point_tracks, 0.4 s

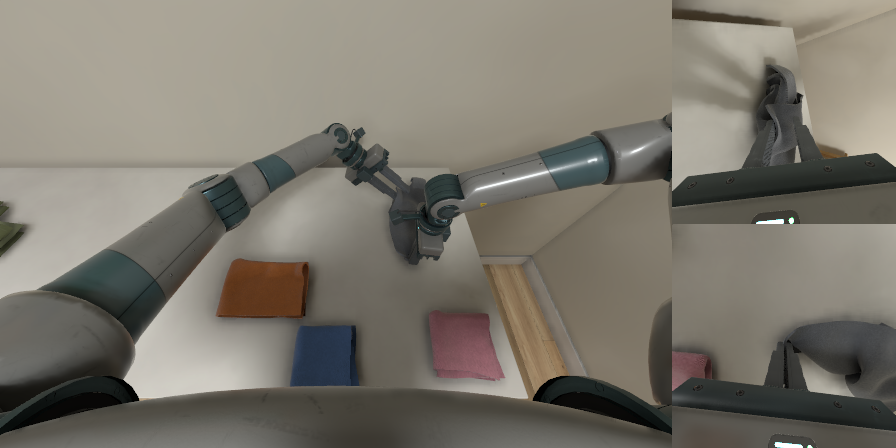R 214 95 724, 1 57 82, 13 -81 57, 3. L 194 -97 800, 77 47 42, 60 -35 -72, 35. Base. Head 0 55. Camera 1489, 0 -57 -82
0: (424.7, 234.3, 0.625)
1: (412.9, 261.5, 0.717)
2: (412.6, 254.1, 0.730)
10: (370.6, 168.8, 0.749)
11: (406.1, 186.9, 0.780)
12: (392.1, 194.8, 0.819)
base: (0.000, 0.000, 0.000)
head: (0.000, 0.960)

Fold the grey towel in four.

0: (424.4, 234.5, 0.626)
1: (412.7, 261.1, 0.719)
2: (412.4, 254.7, 0.730)
10: (371.1, 169.4, 0.753)
11: (406.5, 187.3, 0.784)
12: (392.6, 195.2, 0.823)
head: (0.000, 0.959)
